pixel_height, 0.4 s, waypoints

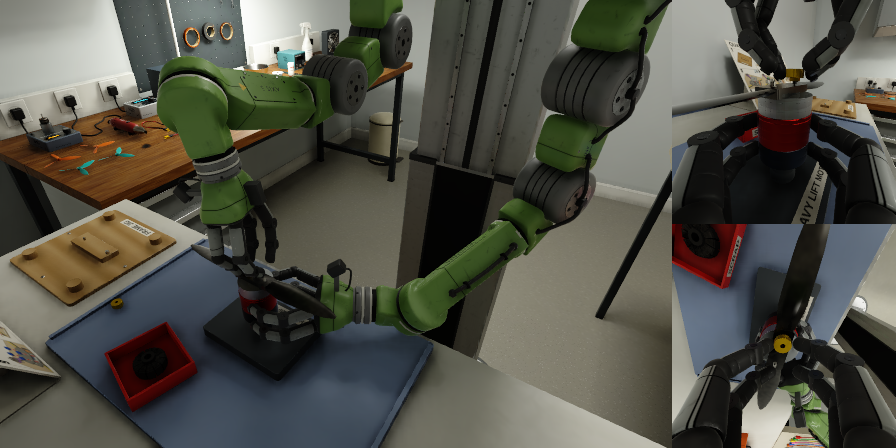R -127 387 471, 19 98 -6, 30 0 95, 20, tips 18 -18 147, 18 18 146, -18 18 146, -18 -18 147. L -121 464 464, -100 0 5, 5 0 100, 49, tips 18 32 146, 18 -33 146, -18 -34 146, -18 33 146. Base. Camera 549, 0 56 83, 100 0 0

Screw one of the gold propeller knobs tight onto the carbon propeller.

R252262163500510500482t500508498i500493499m500493499r500509498 L262301085500500500485t500467487i500547478m500548477r500453478 B500500500
